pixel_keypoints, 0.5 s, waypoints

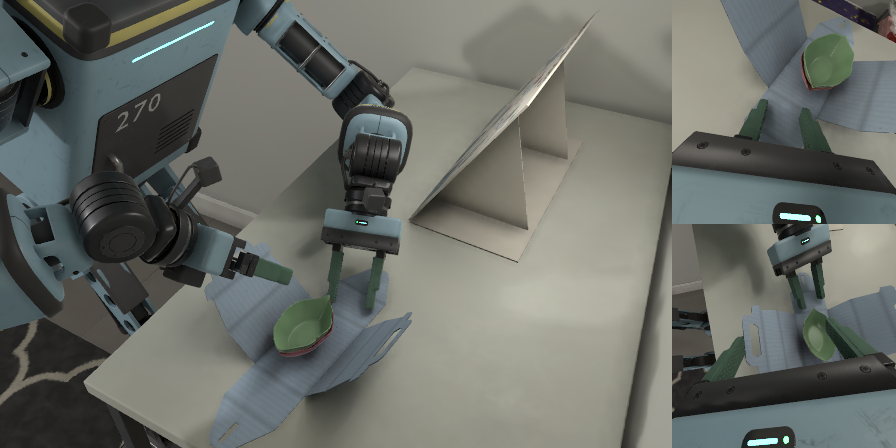R -113 51 735, 53 28 80, 79 19 -59, 110. L 22 106 820, -17 97 -14, -97 -15 19, 45. Base. Camera 1443, 0 -77 -64

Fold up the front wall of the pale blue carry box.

R370539381408560401488595385 L528494504493608507536620507 B500500500
